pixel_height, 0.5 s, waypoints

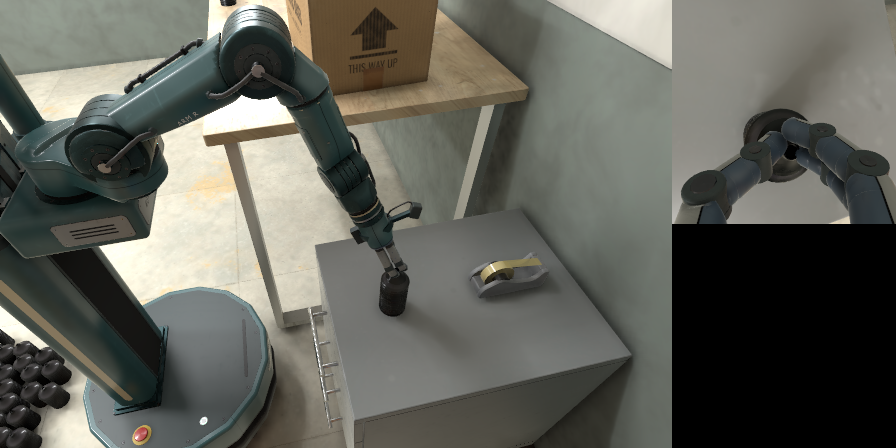R 97 607 465, 45 87 -20, 2 -23 -97, 0, tips 0 -5 123, 10 6 123, -10 13 124. Camera 739, -3 72 69, 100 4 0

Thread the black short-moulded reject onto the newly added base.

R397263135500500500502t500498500i500502500m500502500
